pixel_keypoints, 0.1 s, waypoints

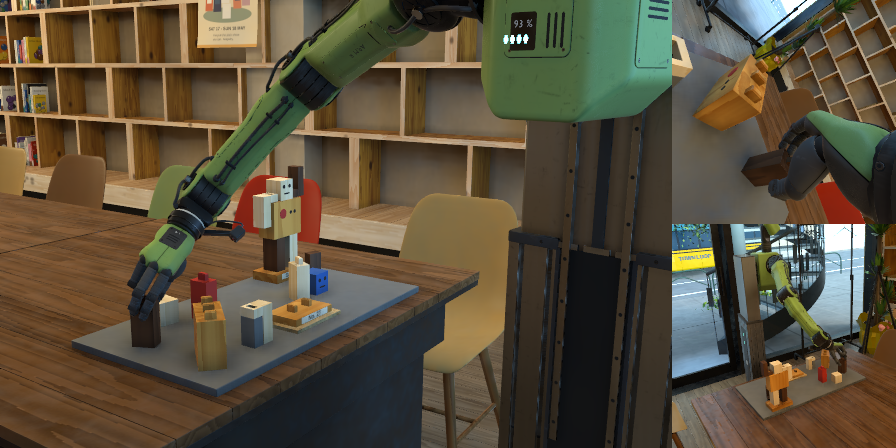R -314 137 1204, -45 88 14, -10 10 -99, 47, tips 15 16 124, 23 78 125, 6 78 125, -10 40 66. Base. Camera 470, 0 -98 -21

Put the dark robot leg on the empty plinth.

R342529500319616502303630498t500500500i500500500m500500500r500500500 B501500500
